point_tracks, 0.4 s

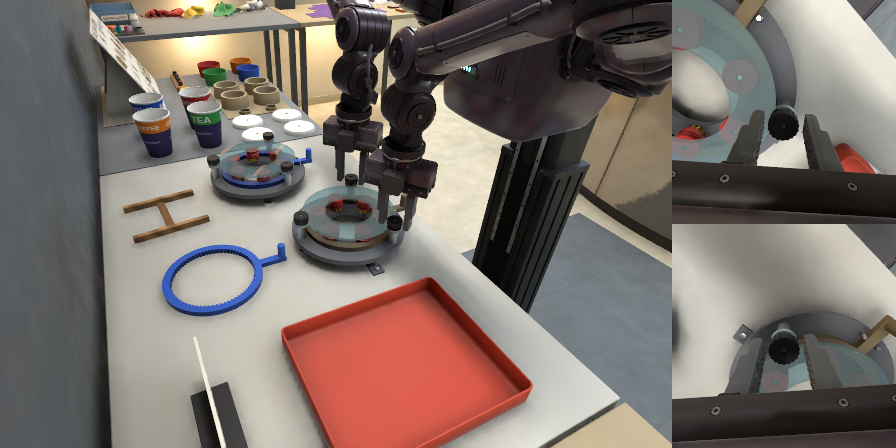R 32 -100 878, -1 81 59, 93 22 -28, 36. L 107 -8 753, -1 81 59, 88 28 -37, 36. Base. Camera 519, 1 -81 -59
0: (352.3, 121.3, 0.807)
1: (337.9, 173.0, 0.886)
2: (363.1, 177.9, 0.870)
10: (401.0, 159.0, 0.683)
11: (409.0, 222.9, 0.743)
12: (379.9, 214.2, 0.764)
base: (0.000, 0.000, 0.000)

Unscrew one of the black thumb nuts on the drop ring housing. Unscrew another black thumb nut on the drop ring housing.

0: (352.4, 121.3, 0.806)
1: (346.0, 169.1, 0.899)
2: (355.1, 181.9, 0.856)
10: (401.3, 158.7, 0.683)
11: (399.3, 227.5, 0.731)
12: (389.8, 209.8, 0.776)
